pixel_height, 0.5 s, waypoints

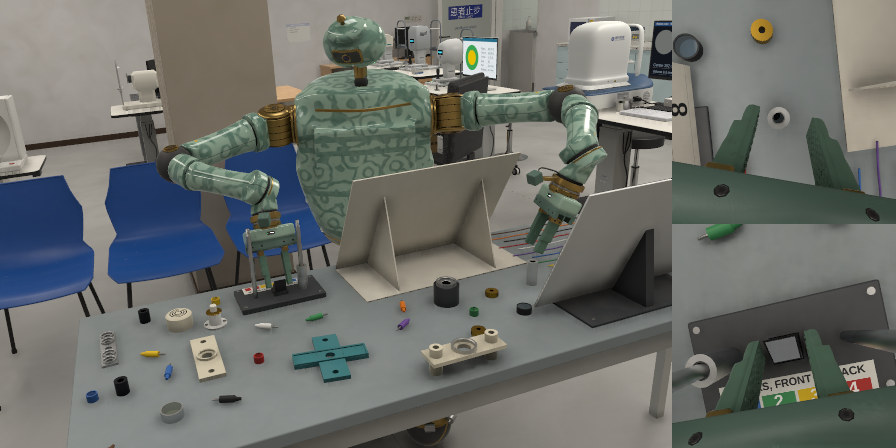R -166 560 1200, 15 90 -40, -94 1 -34, 36. L 401 506 1197, -43 90 -2, -5 0 100, 43. Base. Camera 603, -2 34 94, 100 7 0

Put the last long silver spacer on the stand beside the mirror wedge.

R277276051500500500503 L534260055499500500500 B500500500
